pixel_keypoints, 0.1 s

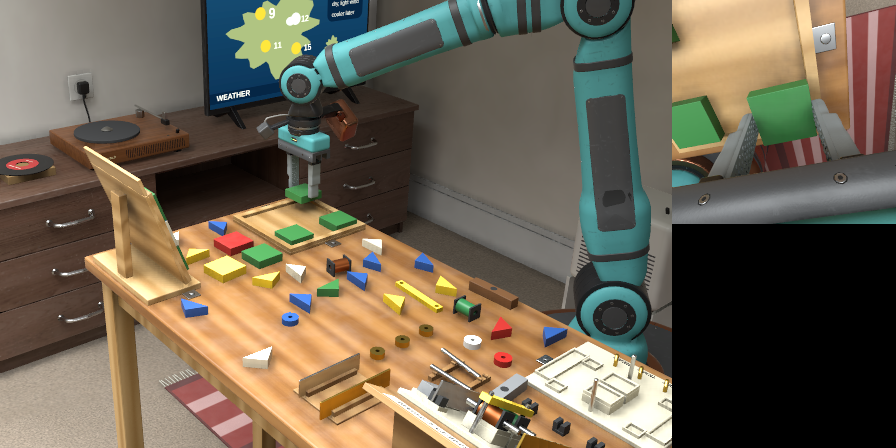R -67 -76 1709, -2 91 42, -65 -33 68, 52. Base. Camera 702, 3 -91 -42

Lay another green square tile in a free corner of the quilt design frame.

R467363500477453502458439498 B500500500
